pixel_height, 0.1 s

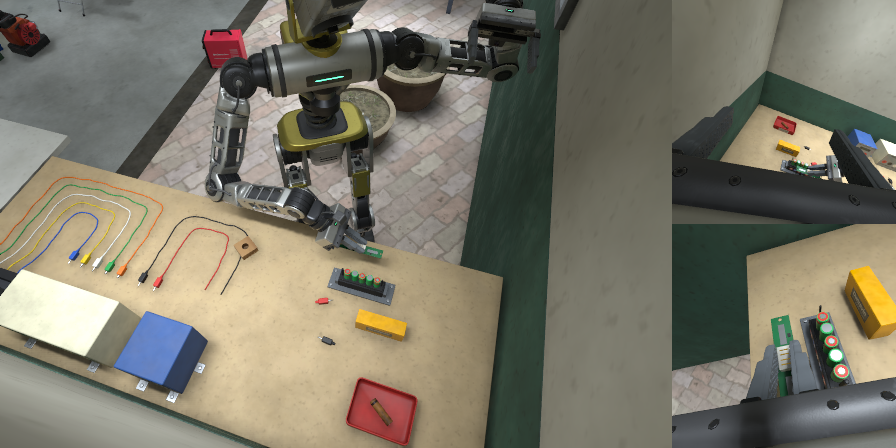R 47 929 502, 73 64 -23, -31 1 -95, 15. L 327 517 702, -18 22 -96, -98 -9 16, 110. Base. Camera 1053, -2 85 52, 100 2 0

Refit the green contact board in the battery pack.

R361260126500500500486 L501060537 B500500500
